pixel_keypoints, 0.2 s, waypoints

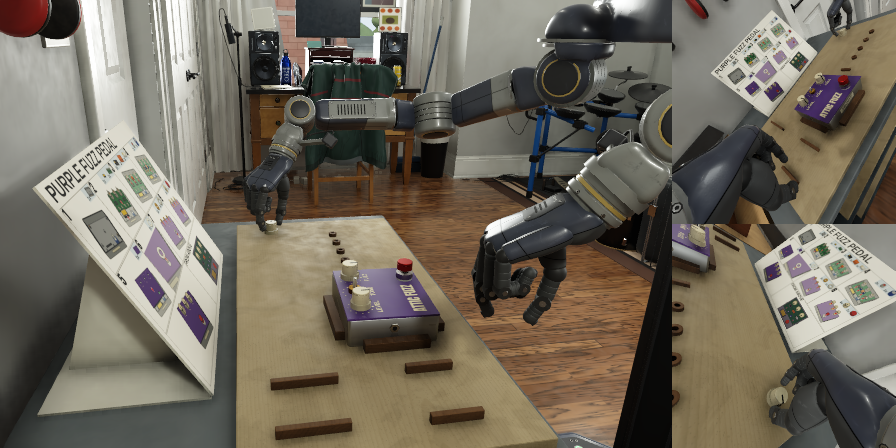R -135 -4 1082, -3 95 32, -57 25 -78, 19, tips 15 23 125, 15 71 125, 6 43 74, -10 40 66, -21 39 59. L 186 91 560, -4 94 35, 97 12 -23, 16, tips 15 -25 124, 15 -69 126, 6 -43 74, -10 -40 66, -21 -39 59. Base. Camera 405, 1 -94 -34

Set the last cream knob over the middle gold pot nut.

R433411500439493497429498503t500506500i500496500m500500500r500500500l500500500 L690466500691629499652620501t500500500i500500500m500500499r500500500l500500500 B500500500
